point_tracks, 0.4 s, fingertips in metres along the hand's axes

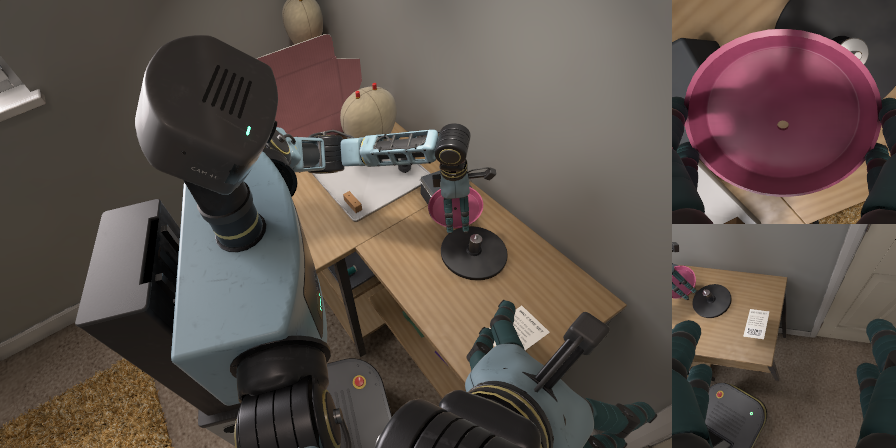R 205 138 378, 66 0 75, 63 54 -55, 112, tips 19 -66 131, 19 66 131, -19 66 131, -19 -66 131. L 305 -46 1032, 26 55 79, -9 83 -55, 112, tips 19 71 128, 19 -72 127, -19 -73 127, -19 71 128. Base. Camera 934, -14 -63 -77
0: (512.3, 415.9, 0.288)
1: (494.3, 322.4, 0.415)
2: (626.5, 428.2, 0.342)
3 thumb: (0.019, -0.066, 0.131)
4 index: (0.019, 0.066, 0.131)
5 middle: (-0.019, 0.066, 0.131)
6 ring: (-0.019, -0.066, 0.131)
10: (453.1, 174.6, 0.937)
11: (456.6, 226.5, 0.995)
12: (452.7, 184.9, 1.068)
13 thumb: (0.019, 0.071, 0.128)
14 index: (0.019, -0.072, 0.127)
15 middle: (-0.019, -0.073, 0.127)
16 ring: (-0.019, 0.071, 0.128)
base: (0.000, 0.000, 0.000)

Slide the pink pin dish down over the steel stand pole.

0: (512.8, 416.9, 0.287)
1: (494.4, 322.9, 0.414)
2: (626.8, 428.8, 0.342)
10: (483.5, 193.5, 0.910)
11: (487.4, 247.3, 0.960)
12: (467.2, 207.0, 1.044)
13 thumb: (0.019, 0.064, 0.131)
14 index: (0.019, -0.064, 0.131)
15 middle: (-0.019, -0.061, 0.133)
16 ring: (-0.019, 0.063, 0.131)
